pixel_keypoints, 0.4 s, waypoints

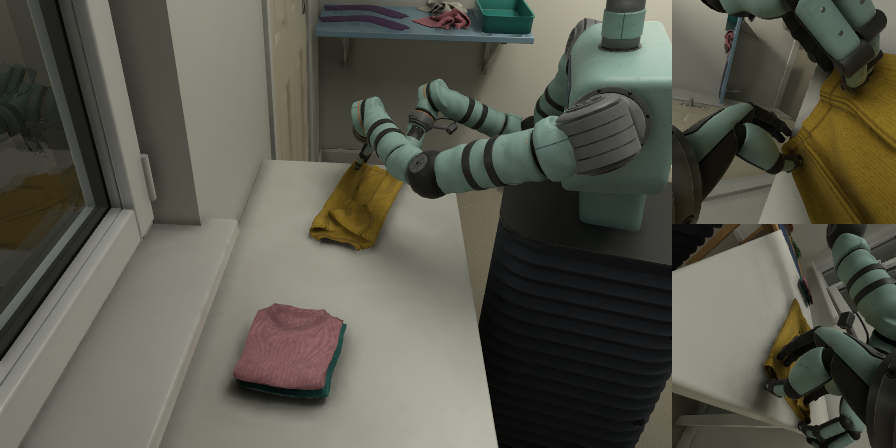R 164 -137 1453, -36 79 49, -33 38 -86, 30, tips 12 18 104, 18 61 105, 3 61 105. L 64 -158 1482, -31 73 60, -34 51 -79, 29, tips 12 -18 105, 18 -60 105, 3 -61 105. Base. Camera 1542, 1 -82 -58

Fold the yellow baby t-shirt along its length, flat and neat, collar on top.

R584357502564417492562421506t502516497i500490498m500494499 L540350499521413501526403496t501492499i499505499m500504499
